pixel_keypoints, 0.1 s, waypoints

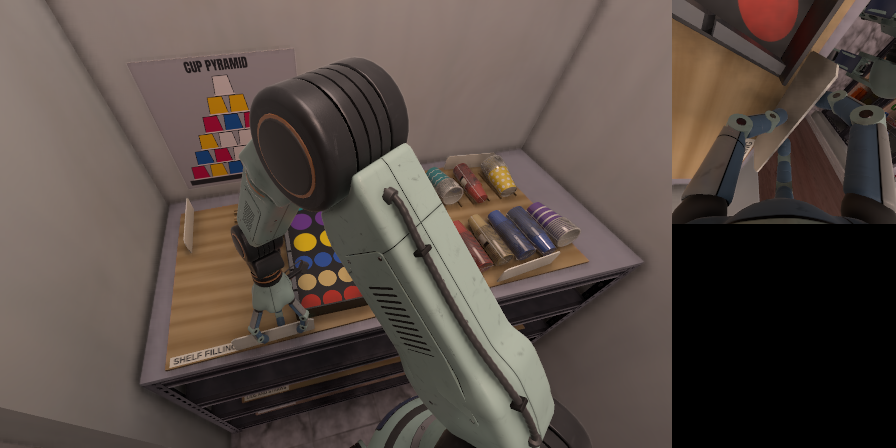R -127 232 697, 7 82 56, 27 52 -81, 47, tips 0 -4 144, 39 23 147, -39 23 147. Base. Camera 737, 0 -66 -75

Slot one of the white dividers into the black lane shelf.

R435593500443632496447663504t500505496i496498500m504498500 B500500500
